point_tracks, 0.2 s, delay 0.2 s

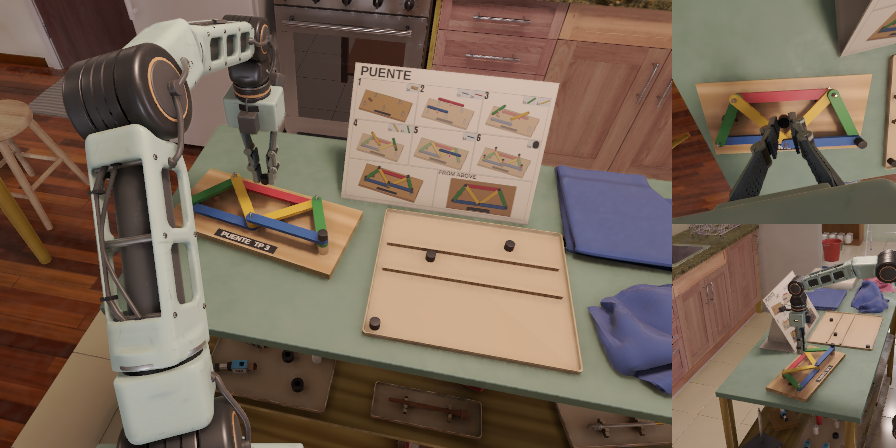R -145 -104 973, 0 70 72, 98 12 -12, 18. Base. Camera 748, 0 -69 -72
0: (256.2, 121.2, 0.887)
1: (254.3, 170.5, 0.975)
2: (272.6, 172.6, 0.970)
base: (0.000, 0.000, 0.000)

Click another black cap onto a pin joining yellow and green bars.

0: (225.2, 109.2, 0.931)
1: (230.2, 157.5, 1.019)
2: (239.2, 158.5, 1.017)
